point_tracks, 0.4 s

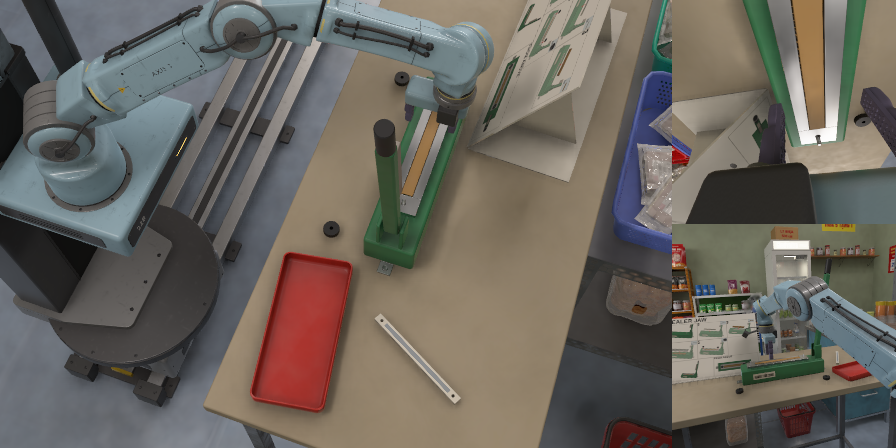R 194 -170 1455, 3 46 89, -94 -29 18, 65. Base. Camera 1329, -3 -46 -89
0: (455.0, 81.6, 1.349)
1: (472.2, 130.6, 1.448)
2: (424.4, 117.1, 1.463)
base: (0.000, 0.000, 0.000)

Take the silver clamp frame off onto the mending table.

0: (446.7, 107.8, 1.357)
1: (465.0, 154.9, 1.456)
2: (417.5, 141.4, 1.472)
